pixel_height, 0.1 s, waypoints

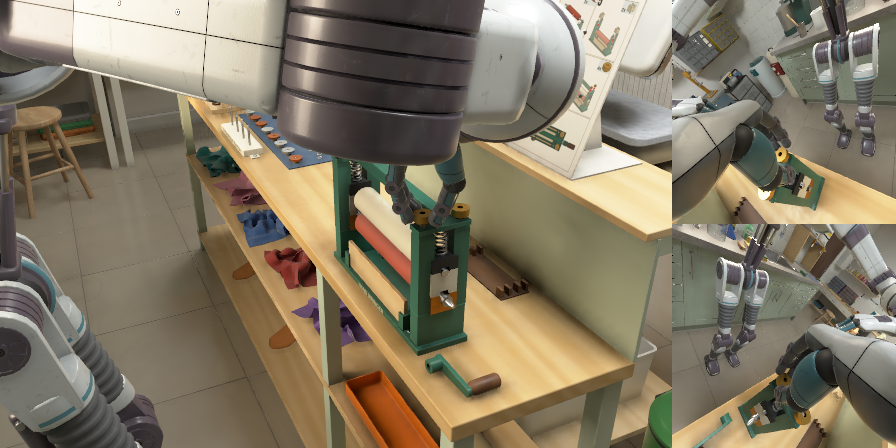R 107 435 851, -2 100 3, -83 -3 56, 18, tips 21 40 152, 34 77 154, 9 79 154. L -13 432 1144, 0 100 0, 31 0 95, 35, tips 21 -32 153, 34 -85 155, 9 -89 156. Base. Camera 672, -2 47 88, 100 4 0

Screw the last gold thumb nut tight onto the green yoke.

R423210238500500500485t501507498i499496499m500495498 L330139240501500500499t500501500i499499499m500503499 B500500500
